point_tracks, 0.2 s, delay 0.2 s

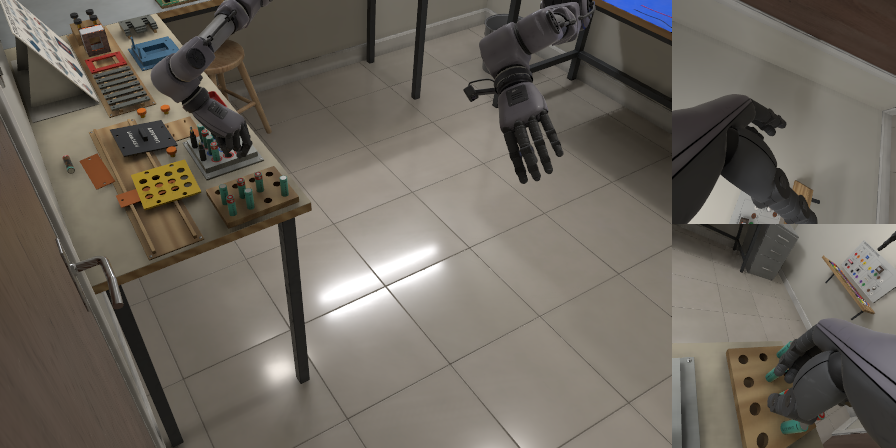R -242 -175 1444, 3 72 69, 97 15 -20, 21, tips 15 29 124, 22 65 125, 5 65 125, -11 40 66, -27 38 59. L 332 -99 1044, 40 90 17, 33 -32 89, 96, tips 15 12 123, 26 -105 124, 5 -106 125, -16 -106 122, -40 -102 103. Base. Camera 1778, -2 -73 -69
0: (224.5, 105.2, 1.361)
1: (224.2, 147.7, 1.448)
2: (240.6, 149.8, 1.440)
3: (0.015, 0.029, 0.124)
4: (0.022, 0.065, 0.125)
5: (0.005, 0.065, 0.125)
6: (-0.011, 0.040, 0.066)
7: (-0.027, 0.038, 0.059)
10: (504.6, 99.5, 1.024)
11: (531.4, 157.5, 1.095)
12: (528.0, 173.4, 0.992)
13: (0.015, 0.012, 0.123)
14: (0.026, -0.105, 0.124)
15: (0.005, -0.106, 0.125)
16: (-0.016, -0.106, 0.122)
17: (-0.040, -0.102, 0.103)
base: (0.000, 0.000, 0.000)

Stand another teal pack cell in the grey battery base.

0: (235.5, 126.9, 1.309)
1: (234.4, 169.6, 1.396)
2: (251.6, 172.0, 1.388)
3: (0.015, 0.028, 0.124)
10: (504.7, 99.4, 1.023)
11: (531.4, 157.5, 1.095)
12: (528.0, 173.4, 0.992)
